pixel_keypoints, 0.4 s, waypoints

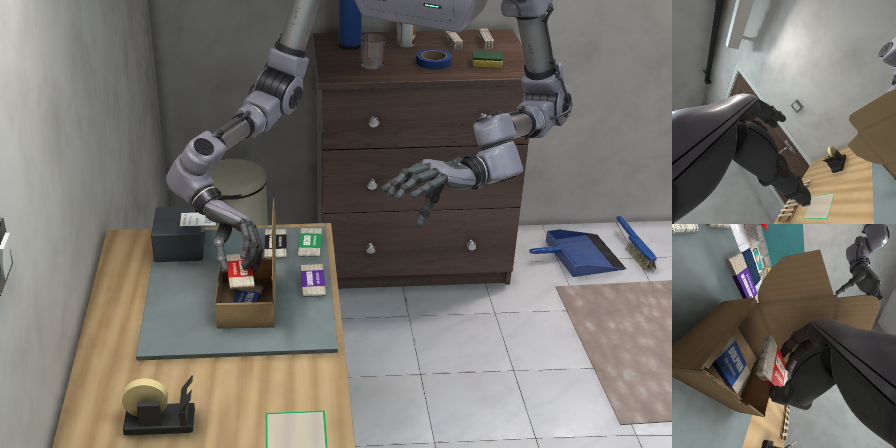R -202 85 1999, 3 97 -22, 99 -5 -10, 37, tips 14 20 124, 23 79 126, 5 64 123, -12 66 122, -32 67 110. L 135 -36 1851, -66 75 -5, 54 52 66, 96, tips 15 12 123, 26 -105 124, 5 -106 125, -16 -106 122, -40 -102 103. Base. Camera 1261, 0 -84 -54

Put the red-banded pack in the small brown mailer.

R403477502393562502413561502t503506499i499489498m500502501r500500500l500501500 L610401501583494501554446501 B500500500
